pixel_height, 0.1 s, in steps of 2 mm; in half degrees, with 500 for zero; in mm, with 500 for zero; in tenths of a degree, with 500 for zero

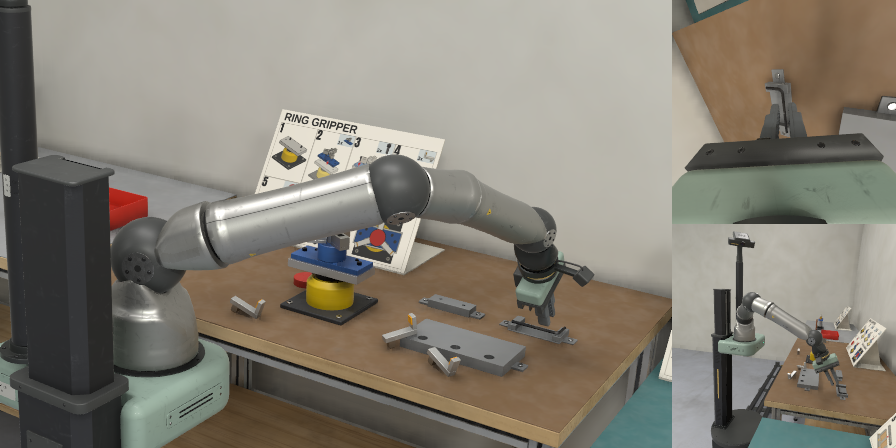R 415 783 1822, 27 87 42, -47 50 -73, 12. Base. Camera 1691, 1 32 95, 100 -4 0

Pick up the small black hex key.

R546320446500499500500 B500500500
